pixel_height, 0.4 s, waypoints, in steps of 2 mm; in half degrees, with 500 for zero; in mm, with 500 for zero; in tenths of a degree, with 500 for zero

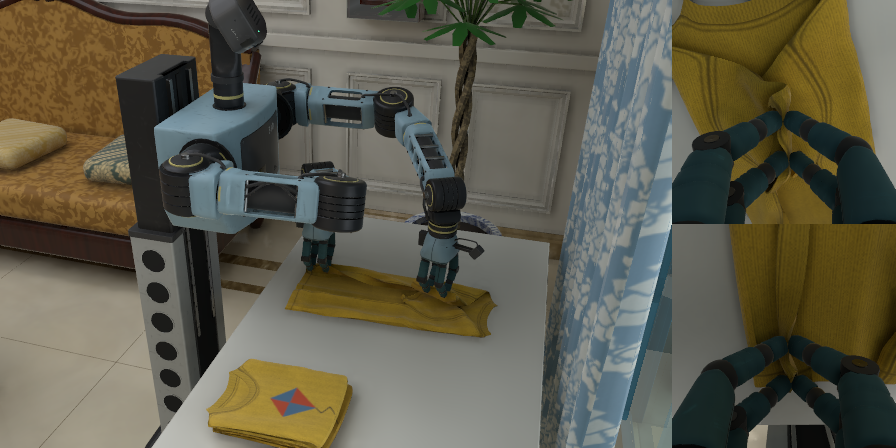R -37 830 1348, 0 100 0, -29 0 -96, 0, tips 18 -3 131, 19 9 131, -19 14 131, -19 -1 131. L 217 805 1212, 0 100 0, -56 0 -83, 0, tips 19 7 131, 19 -9 132, -19 -3 131, -19 11 130. Base. Camera 1623, 0 47 88, 100 0 0

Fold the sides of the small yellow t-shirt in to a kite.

R318266393500500500500t500529479i500458467m500458470r500539464 L435297397500510500500t499470479i500543464m500538465r500459468 B500500500
